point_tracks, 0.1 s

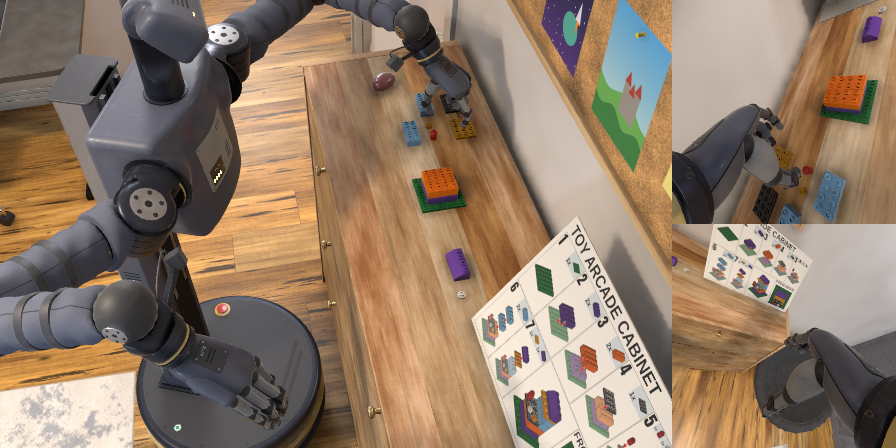R -132 230 1003, 4 64 77, 98 14 -17, 96, tips 15 -12 123, 21 106 124, 4 106 125, -13 107 122, -28 104 102. L 241 -235 1617, 3 64 77, -84 -40 37, 46, tips 15 -5 122, 15 -88 122, 6 -44 74, -10 -40 66, -22 -39 60. Base. Camera 1187, -4 -64 -77
0: (223.8, 347.3, 0.912)
1: (197.3, 385.0, 1.013)
2: (278.7, 400.4, 0.994)
3: (0.015, -0.012, 0.123)
4: (0.021, 0.106, 0.124)
5: (0.004, 0.106, 0.125)
6: (-0.013, 0.107, 0.122)
7: (-0.028, 0.104, 0.102)
10: (450.0, 71.8, 1.524)
11: (432.0, 110.4, 1.629)
12: (458.9, 120.7, 1.605)
13: (0.015, -0.005, 0.122)
14: (0.015, -0.088, 0.122)
15: (0.006, -0.044, 0.074)
16: (-0.010, -0.040, 0.066)
17: (-0.022, -0.039, 0.060)
base: (0.000, 0.000, 0.000)

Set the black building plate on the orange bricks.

0: (223.9, 347.1, 0.912)
1: (197.5, 384.9, 1.014)
2: (278.9, 400.3, 0.994)
10: (452.2, 61.0, 1.553)
11: (436.3, 97.7, 1.662)
12: (458.9, 111.4, 1.630)
13: (0.014, -0.005, 0.121)
14: (0.015, -0.089, 0.122)
17: (-0.021, -0.038, 0.060)
